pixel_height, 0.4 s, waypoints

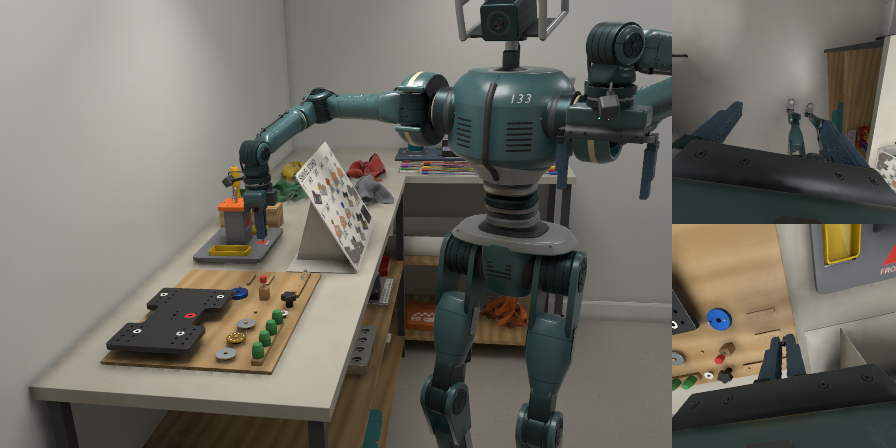R -213 549 1576, 0 100 0, 17 0 99, 8. L 394 282 963, 0 100 0, -81 0 58, 110. Base. Camera 673, -1 32 95, 100 4 0

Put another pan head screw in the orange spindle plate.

R233197184500500500492 L601185392 B500500500
